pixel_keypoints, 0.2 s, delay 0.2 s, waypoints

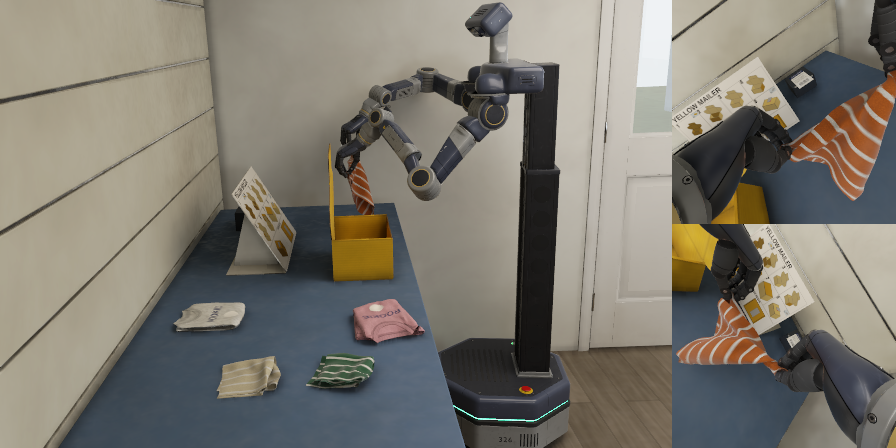R 61 -281 2489, -8 93 35, -87 10 -48, 0, tips 15 43 125, 21 54 127, 3 50 126, -13 47 121, -27 49 110. L 45 -186 2329, 1 89 46, 99 5 -11, 0, tips 15 -44 122, 22 -56 125, 4 -57 125, -12 -53 122, -27 -56 109. Base. Camera 728, -4 -96 -29

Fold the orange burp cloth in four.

R515348500515394502509394504t502515495i499488496m501496498r500500500 L512366501513416496508415495t501495498i499505498m500500501r500500500l500498500 B500499500
